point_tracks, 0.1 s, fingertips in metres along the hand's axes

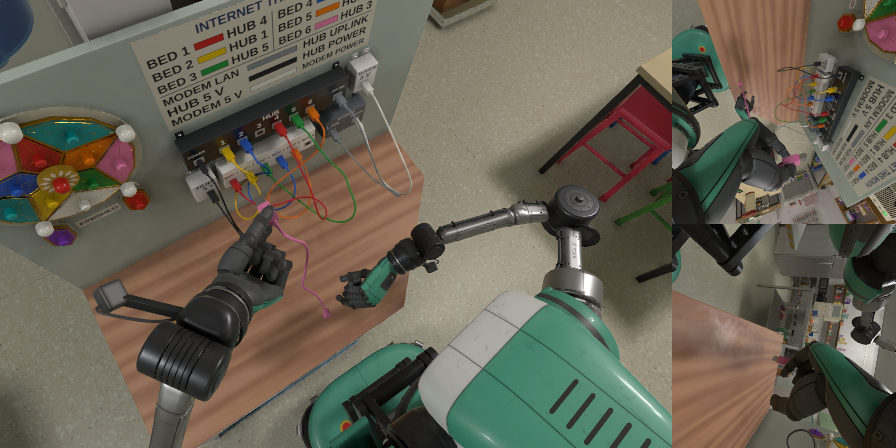R 17 147 987, -84 6 55, -20 89 -40, 17, tips 15 25 125, 15 69 125, 6 44 75, -10 41 66, -21 39 60. L -88 -4 564, 36 -84 40, 10 -40 -91, 1, tips 17 -34 124, 16 -56 125, 7 -45 62, -10 -43 56, -22 -42 51. Base. Camera 1099, 9 -39 -92
0: (389.9, 288.9, 0.921)
1: (344.0, 279.8, 0.994)
2: (340.8, 295.2, 0.979)
3 thumb: (0.015, 0.025, 0.125)
4 index: (0.015, 0.069, 0.125)
5 middle: (0.006, 0.044, 0.075)
6 ring: (-0.010, 0.041, 0.066)
7 little: (-0.021, 0.039, 0.060)
10: (224.2, 303.6, 0.515)
11: (266.9, 216.2, 0.554)
12: (267.6, 222.9, 0.574)
13 thumb: (0.017, -0.034, 0.124)
14 index: (0.016, -0.056, 0.125)
15 middle: (0.007, -0.045, 0.062)
16 ring: (-0.010, -0.043, 0.056)
17 little: (-0.022, -0.042, 0.051)
base: (0.000, 0.000, 0.000)

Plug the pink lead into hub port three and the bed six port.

4 index: (0.015, 0.070, 0.125)
5 middle: (0.006, 0.043, 0.075)
6 ring: (-0.010, 0.041, 0.065)
10: (224.2, 303.6, 0.515)
11: (266.9, 216.5, 0.555)
12: (267.6, 222.7, 0.573)
13 thumb: (0.018, -0.047, 0.120)
14 index: (0.018, -0.043, 0.120)
15 middle: (0.007, -0.045, 0.063)
16 ring: (-0.010, -0.044, 0.055)
17 little: (-0.021, -0.041, 0.051)
